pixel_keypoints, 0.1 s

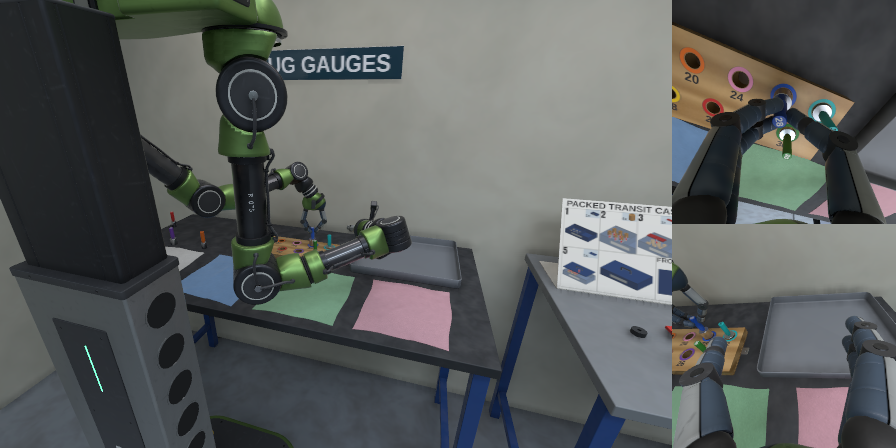R 117 18 1007, 19 0 98, 98 8 -19, 126, tips 0 -75 146, 12 74 147, -12 74 147. L -90 21 1241, -4 92 39, 100 4 2, 3, tips 0 10 145, 12 -9 146, -12 -11 146. Base. Camera 577, 1 -93 -38

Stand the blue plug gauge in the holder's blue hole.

R532508500513504500558510500i500500500 L477467502479509502476509502t500491496i500506498m500509496 B500500500
